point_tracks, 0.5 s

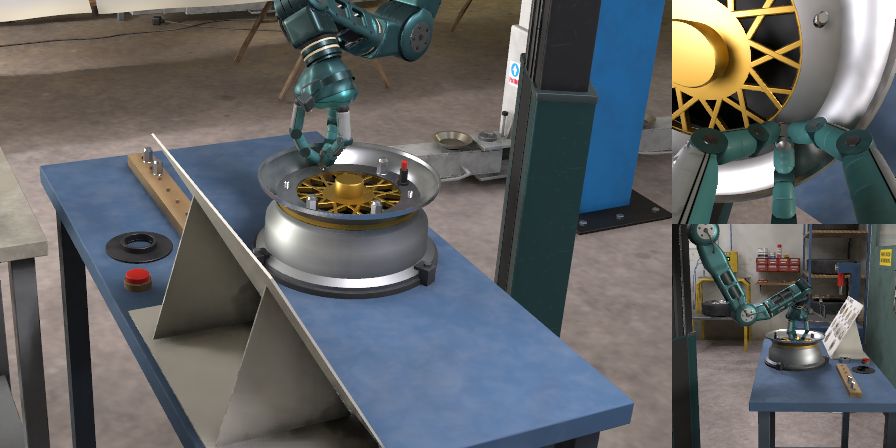R -20 -109 1786, -5 90 44, -65 -36 67, 8, tips 0 -12 151, 11 6 151, -11 6 151. Base. Camera 813, 4 -90 -44
0: (325.7, 82.7, 1.733)
1: (328.1, 157.3, 1.776)
2: (316.7, 151.6, 1.795)
3: (0.000, -0.012, 0.151)
4: (0.011, 0.006, 0.151)
5: (-0.011, 0.006, 0.151)
base: (0.000, 0.000, 0.000)

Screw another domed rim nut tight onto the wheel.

0: (325.5, 82.0, 1.733)
1: (317.6, 158.3, 1.768)
2: (326.8, 149.5, 1.803)
3: (0.000, 0.009, 0.138)
4: (-0.017, -0.009, 0.129)
5: (0.018, -0.010, 0.128)
